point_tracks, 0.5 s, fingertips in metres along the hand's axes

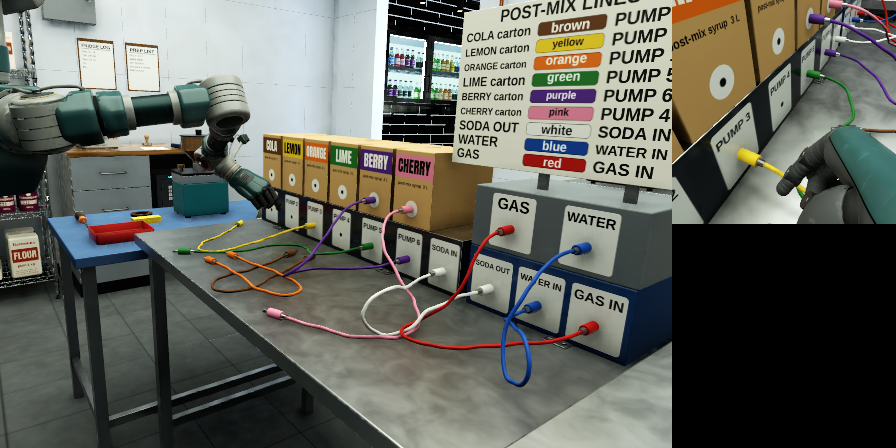R -183 -53 1394, 41 68 61, 72 17 -67, 14, tips 14 27 124, 15 68 126, 7 43 71, -10 41 63, -22 39 57. Base. Camera 1195, 3 -97 -23
0: (250.1, 173.8, 1.321)
1: (267.8, 203.8, 1.405)
2: (275.2, 205.5, 1.383)
3 thumb: (0.014, 0.027, 0.124)
4 index: (0.015, 0.068, 0.126)
5 middle: (0.007, 0.043, 0.071)
6 ring: (-0.010, 0.041, 0.063)
7 little: (-0.022, 0.039, 0.057)
base: (0.000, 0.000, 0.000)

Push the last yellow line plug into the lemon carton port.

0: (228.8, 171.8, 1.389)
1: (239.1, 199.2, 1.484)
2: (248.7, 200.2, 1.472)
3 thumb: (0.015, 0.026, 0.124)
4 index: (0.015, 0.067, 0.126)
5 middle: (0.006, 0.044, 0.074)
6 ring: (-0.010, 0.040, 0.066)
7 little: (-0.022, 0.039, 0.059)
